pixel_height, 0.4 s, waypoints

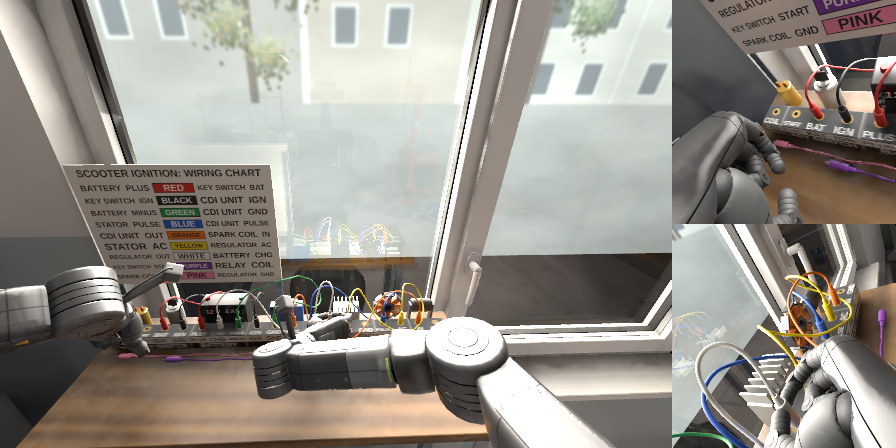R -12 485 497, -7 43 90, 100 -3 9, 1, tips 19 35 106, 18 57 108, 7 45 64, -10 42 57, -22 41 52. L -370 429 359, 6 100 6, 73 0 -69, 6, tips 18 -32 106, 18 -62 108, 6 -43 74, -10 -40 66, -21 -39 59. Base. Camera 547, 0 43 90, 100 0 0

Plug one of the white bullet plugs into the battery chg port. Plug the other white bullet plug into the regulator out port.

R329315060500500500499t500515491i503485491m500500499r500501499l500500500 L140345118500500500499t500500500i500500500m500501500r500500500l499500500 B500500500
